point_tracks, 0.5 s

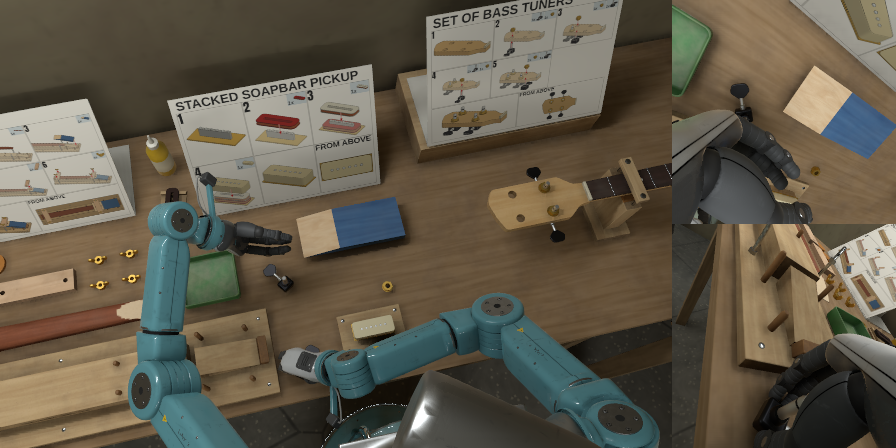R -71 308 1229, 0 37 93, -91 -38 15, 28, tips 15 24 124, 24 67 125, 6 67 126. L -100 33 1140, 99 7 10, 12 -36 -92, 23, tips 15 -28 125, 24 -66 125, 7 -66 125. Base. Camera 1273, 0 -36 -93
0: (297.5, 362.1, 1.117)
1: (311.3, 375.4, 1.225)
2: (290.6, 365.9, 1.233)
3: (0.015, 0.024, 0.124)
4: (0.024, 0.067, 0.125)
5: (0.006, 0.067, 0.126)
10: (220.3, 235.8, 1.128)
11: (283.5, 236.3, 1.120)
12: (282.6, 243.9, 1.160)
13: (0.015, -0.028, 0.125)
14: (0.024, -0.066, 0.125)
15: (0.007, -0.066, 0.125)
base: (0.000, 0.000, 0.000)

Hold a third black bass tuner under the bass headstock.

0: (297.5, 362.1, 1.118)
1: (307.3, 373.6, 1.227)
2: (294.5, 367.7, 1.231)
3: (0.018, 0.051, 0.116)
4: (0.022, 0.055, 0.122)
5: (0.005, 0.054, 0.121)
13: (0.015, -0.027, 0.125)
14: (0.024, -0.065, 0.125)
